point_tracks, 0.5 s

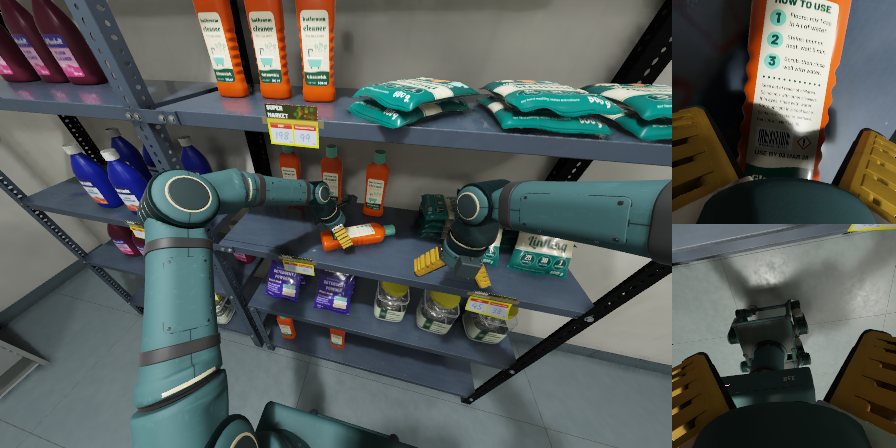R 244 116 488, 0 77 64, 97 15 -18, 87. L 29 34 764, 45 61 65, 23 62 -75, 87. Camera 554, 0 -77 -64
0: (467.8, 236.0, 0.411)
1: (421.3, 271.6, 0.498)
2: (473.5, 281.1, 0.478)
10: (326.8, 210.1, 0.686)
11: (347.7, 243.9, 0.724)
12: (339.5, 223.3, 0.804)

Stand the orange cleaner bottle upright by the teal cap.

0: (467.8, 236.0, 0.411)
1: (421.3, 271.5, 0.498)
2: (473.4, 281.0, 0.479)
10: (364.1, 202.1, 0.698)
11: (380.0, 237.0, 0.737)
12: (368.6, 217.4, 0.818)
